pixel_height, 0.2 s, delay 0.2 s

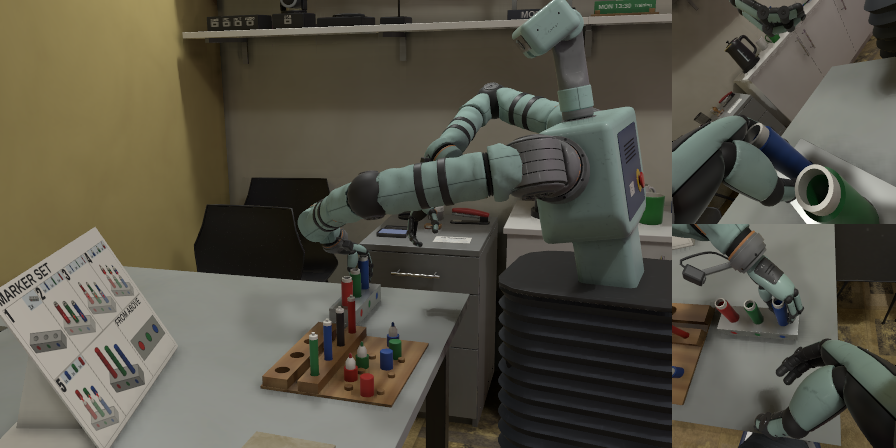R 196 438 1650, 10 64 -76, -64 63 45, 44, tips 13 11 104, 20 68 105, 6 67 105. L 45 552 1679, 15 99 1, -63 10 -77, 19, tips 12 -22 105, 20 -57 106, 5 -51 104. Base. Camera 610, -1 24 97, 100 3 0

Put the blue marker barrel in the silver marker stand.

R425235172500500500499t500501501i500500500m500499501 L360264096500500502514t500509500i500490500m500487501 B500500500
